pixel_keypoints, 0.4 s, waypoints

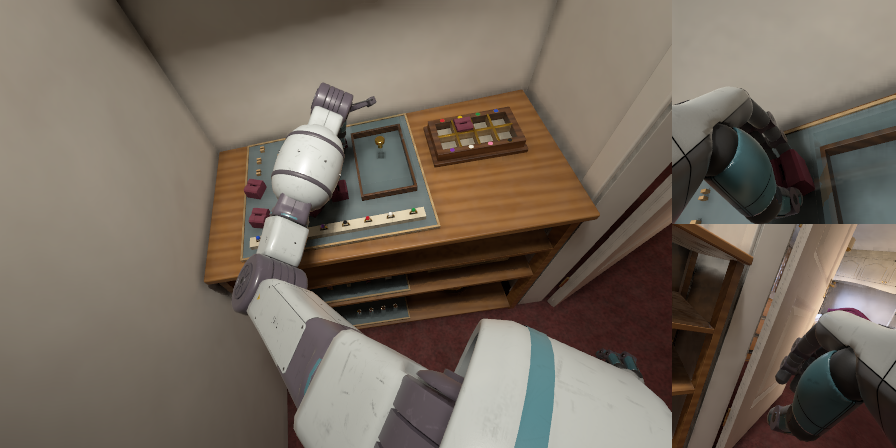R 629 342 828, 32 -4 95, 47 -86 -20, 30, tips 21 33 154, 30 83 155, 6 83 154. L 3 -266 1057, 17 49 86, 38 77 -51, 40, tips 21 -27 153, 30 -87 154, 6 -88 154. Base. Camera 1604, -18 -52 -83

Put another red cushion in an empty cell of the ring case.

R784749498t501500499i500499500m500500500 L490290435499351444497334438t501483497i500512498m500507499 B500500500
